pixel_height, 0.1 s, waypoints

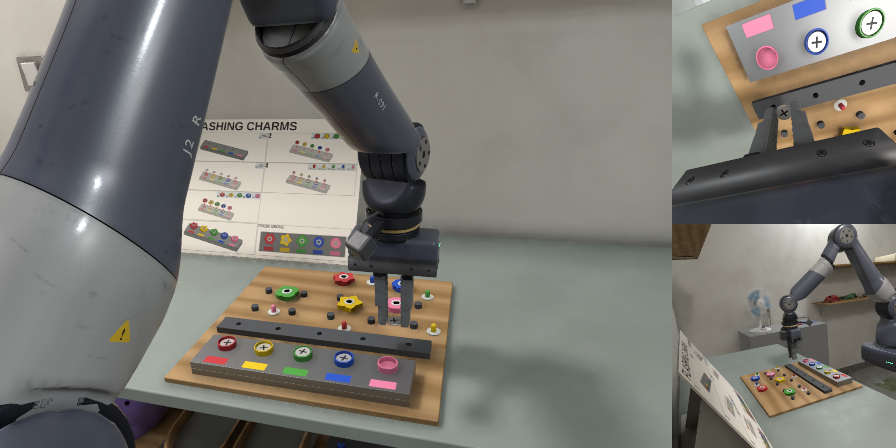R 62 348 555, 0 100 1, -96 0 27, 19. Base. Camera 417, -2 36 93, 100 5 0

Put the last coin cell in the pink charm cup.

R387339065500499500498 B500500500
